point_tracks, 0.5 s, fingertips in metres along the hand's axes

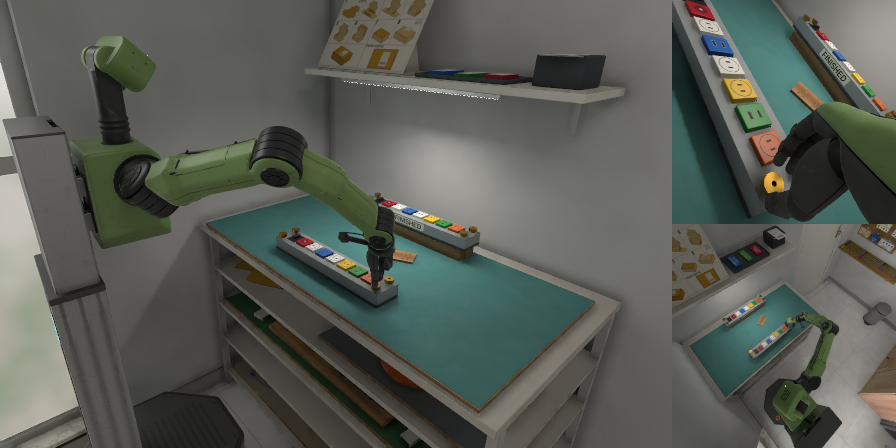R 105 143 1116, 1 92 38, 22 -38 90, 28, tips 15 25 125, 24 68 125, 6 68 125, -10 40 66. Base. Camera 1483, 1 -92 -40
0: (376.6, 235.8, 1.070)
1: (374.1, 282.4, 1.095)
2: (376.6, 273.3, 1.138)
3 thumb: (0.015, 0.025, 0.125)
4 index: (0.024, 0.068, 0.125)
5 middle: (0.006, 0.068, 0.125)
6 ring: (-0.010, 0.040, 0.066)
base: (0.000, 0.000, 0.000)

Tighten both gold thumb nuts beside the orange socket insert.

0: (375.8, 241.2, 1.077)
1: (372.5, 287.2, 1.103)
2: (377.1, 278.3, 1.144)
4 index: (0.024, 0.069, 0.126)
6 ring: (-0.010, 0.040, 0.065)
